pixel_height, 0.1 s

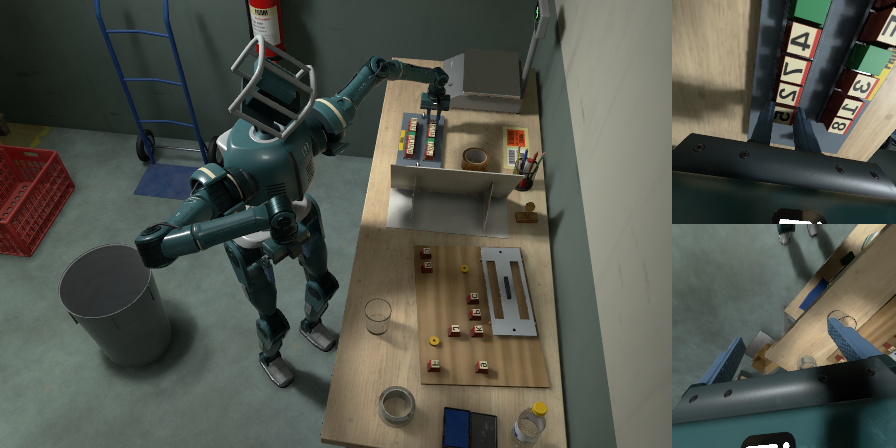R -154 1214 895, 0 100 0, 73 0 68, 110. L 349 1512 1817, 0 100 0, -99 0 17, 25. Base. Camera 1560, -2 76 65, 100 3 0

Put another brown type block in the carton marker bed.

R288264346 L432121047500500500475 B500500500
